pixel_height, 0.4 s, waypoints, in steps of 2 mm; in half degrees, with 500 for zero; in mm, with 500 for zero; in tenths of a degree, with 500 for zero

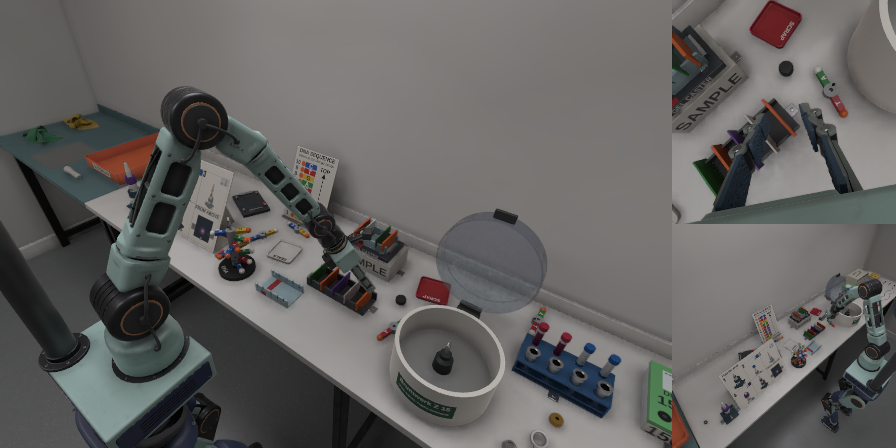R 95 733 751, 45 87 20, 41 -1 -91, 47. Base. Camera 1687, 1 58 81, 100 -2 0

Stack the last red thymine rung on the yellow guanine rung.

R393312441505497489500 B500500500
